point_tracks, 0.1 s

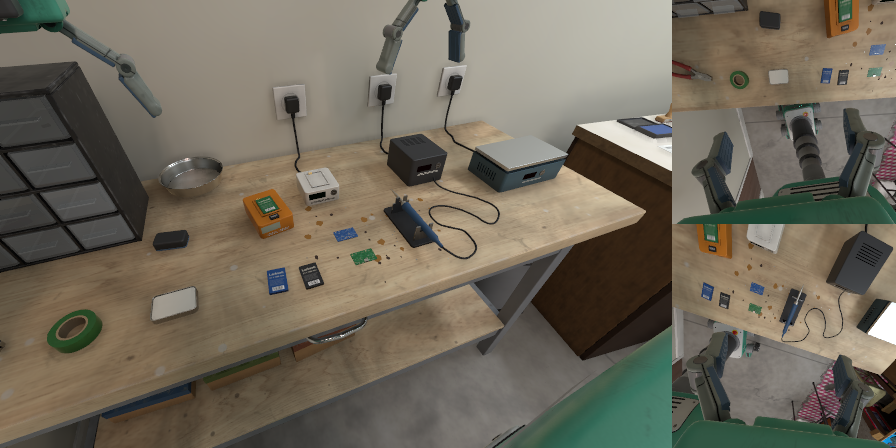R 124 -229 429, 0 75 67, 88 -32 36, 112. L -246 -92 281, 0 74 67, 88 -32 36, 116. Camera 434, 0 -74 -67
0: (440.1, -47.4, 0.349)
1: (383.3, 71.1, 0.405)
2: (454.3, 59.2, 0.452)
10: (-27.1, -44.2, 0.201)
11: (154.5, 112.9, 0.305)
12: (-17.4, 142.0, 0.256)

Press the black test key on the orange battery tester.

0: (400.8, -29.6, 0.358)
1: (362.5, 81.7, 0.422)
2: (413.3, 72.5, 0.455)
10: (-28.4, -43.5, 0.201)
11: (153.7, 113.0, 0.305)
12: (-17.9, 142.5, 0.257)
